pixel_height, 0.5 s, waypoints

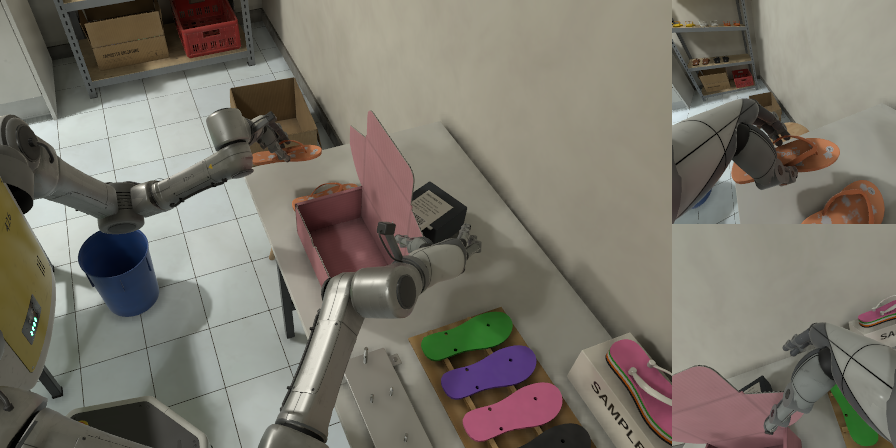R 172 800 700, -3 50 87, 100 0 4, 104, tips 9 -10 133, 26 112 135, 6 113 135, -10 44 71. L -129 956 1118, 55 83 9, 21 -3 -98, 41, tips 14 -21 133, 25 -79 135, 7 -79 135, -11 -45 61. Base. Camera 1063, 0 74 67, 100 0 0

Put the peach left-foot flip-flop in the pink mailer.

R432234263t500500500m500500500r500500500 L285145147499541500484t500488498i499509499m500506499r499498499 B500500500
